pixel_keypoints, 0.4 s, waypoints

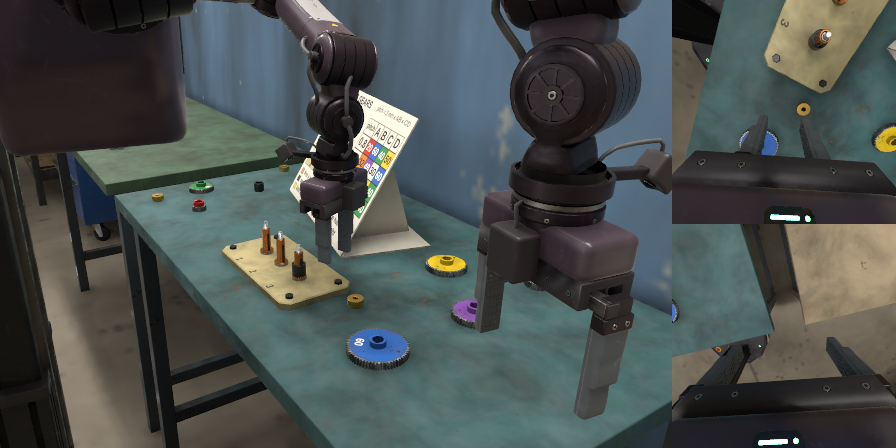R 157 103 474, -1 93 38, 39 35 -85, 110. L -2 39 928, 0 92 38, 59 -31 75, 42. Base. Camera 1362, 0 -93 -38

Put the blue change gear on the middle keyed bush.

R716479500646632500756764499 L538476409547580417523608409 B500500500
